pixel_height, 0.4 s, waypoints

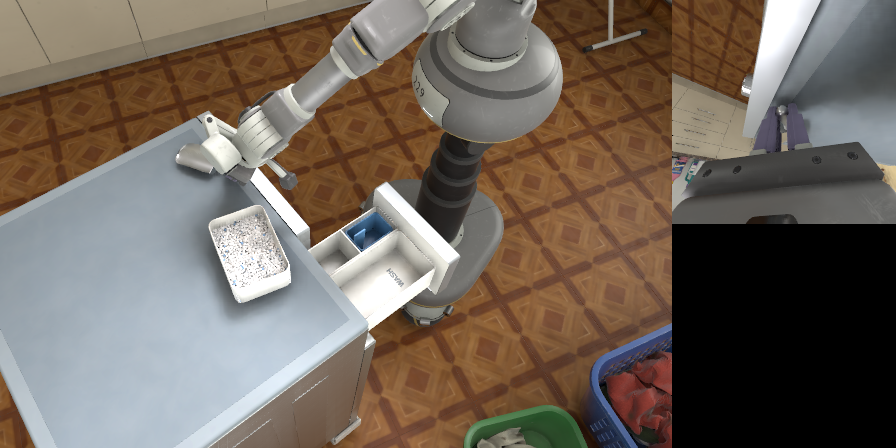R -180 881 662, -36 88 32, -37 18 -91, 14. Camera 1021, 2 85 52, 100 -2 0

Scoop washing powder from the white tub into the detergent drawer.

R238159210488492488486
